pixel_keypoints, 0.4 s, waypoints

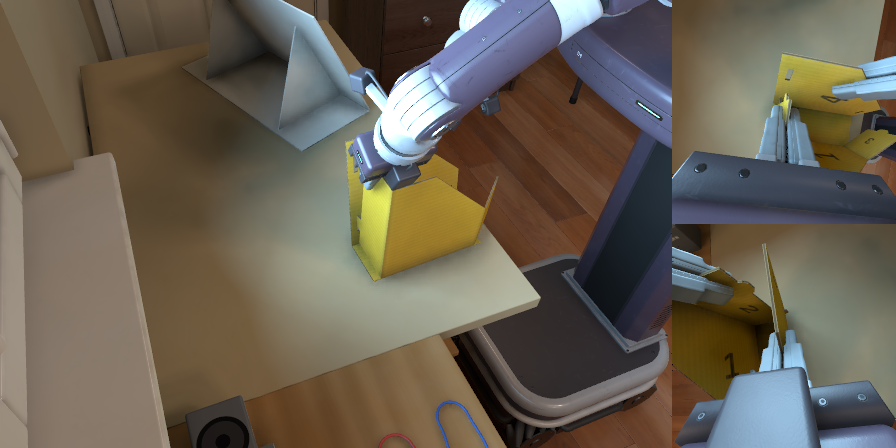R 98 -111 891, -53 79 31, -40 -56 73, 6. L 53 -67 815, -19 27 95, 92 -30 27, 6. Base. Camera 729, 0 -68 -73

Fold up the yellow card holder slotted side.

R607293502564397505558388500 L561377500557419506516437494 B500500500
